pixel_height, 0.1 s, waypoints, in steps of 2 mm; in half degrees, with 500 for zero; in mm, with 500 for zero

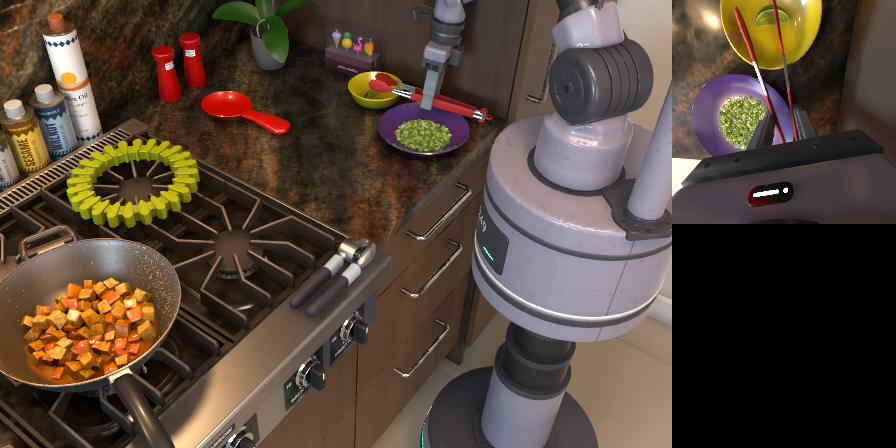R 208 852 1366, -12 99 -3, 40 8 91, 33. Camera 1809, 0 67 74, 100 0 0

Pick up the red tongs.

R429097480500500500499
